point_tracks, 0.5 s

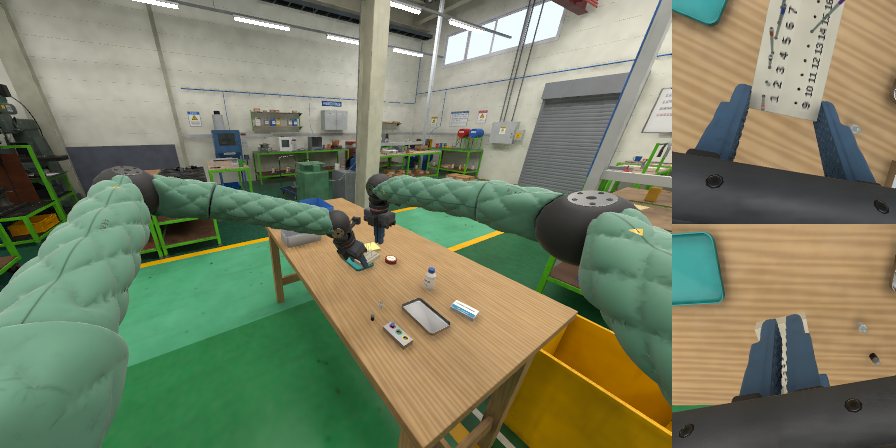R 163 60 868, 8 89 44, 65 29 -71, 6. L 84 136 836, 40 65 65, 65 29 -70, 49. Camera 583, 0 -92 -38
0: (378.1, 209.8, 0.815)
1: (375.5, 237.9, 0.877)
2: (380.9, 240.2, 0.858)
10: (345.9, 240.7, 0.759)
11: (365.3, 264.4, 0.812)
12: (351.5, 256.7, 0.861)

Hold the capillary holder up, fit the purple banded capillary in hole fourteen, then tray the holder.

0: (387.6, 199.6, 0.835)
1: (379.5, 226.0, 0.914)
2: (395.1, 231.8, 0.861)
10: (345.8, 240.7, 0.759)
11: (364.2, 263.8, 0.816)
12: (352.4, 257.2, 0.857)
